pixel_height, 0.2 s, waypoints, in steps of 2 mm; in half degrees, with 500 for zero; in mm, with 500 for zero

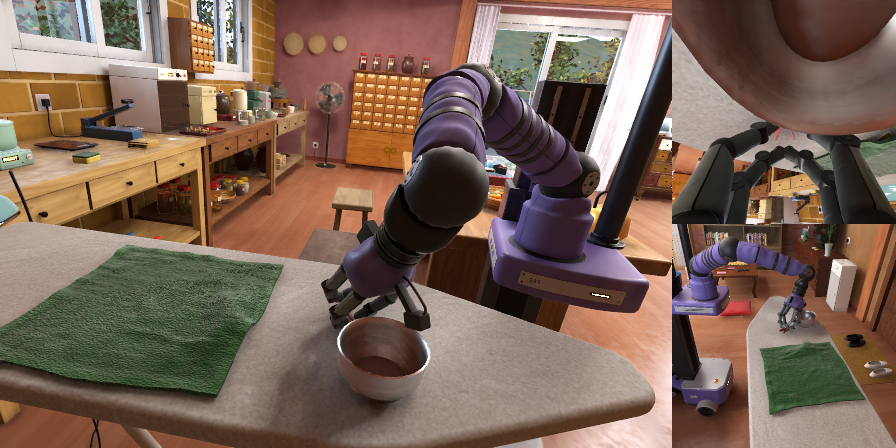R 41 298 445, -28 85 45, -85 0 -52, 10, tips 18 -12 147, 18 15 146, -18 6 145, -18 -6 145. Camera 1201, 3 36 93, 100 -8 0

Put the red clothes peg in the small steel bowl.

R347304453500500500490t500509497i500486495m500490495r500510495
